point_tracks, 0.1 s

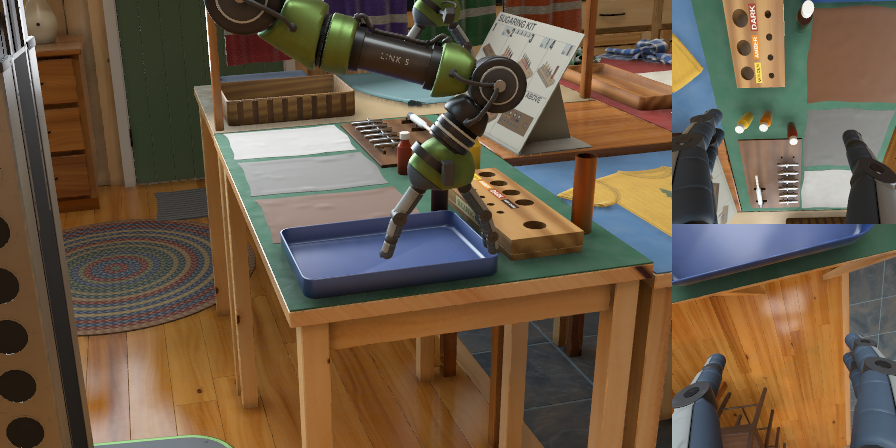R 145 29 1219, 2 93 36, 99 -7 10, 126, tips 0 -75 146, 12 74 147, -12 74 147. L 194 -302 1709, 2 93 36, -99 6 -11, 126, tips 0 75 145, 12 -74 147, -12 -74 147. Base. Camera 1389, -3 -93 -36
0: (440.4, 161.4, 1.176)
1: (387.1, 247.3, 1.212)
2: (489.7, 240.1, 1.227)
3: (0.000, -0.075, 0.146)
4: (0.012, 0.074, 0.147)
5: (-0.012, 0.074, 0.147)
10: (435.6, 6.1, 1.666)
11: (397.6, 70.4, 1.702)
12: (470.7, 67.0, 1.717)
13: (0.000, 0.075, 0.145)
14: (0.012, -0.074, 0.147)
15: (-0.012, -0.074, 0.147)
base: (0.000, 0.000, 0.000)

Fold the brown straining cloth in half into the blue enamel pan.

0: (440.1, 162.0, 1.175)
1: (386.8, 247.9, 1.211)
2: (489.4, 240.6, 1.226)
10: (435.7, 6.1, 1.665)
11: (397.6, 70.4, 1.701)
12: (470.8, 67.0, 1.717)
base: (0.008, -0.036, -0.001)
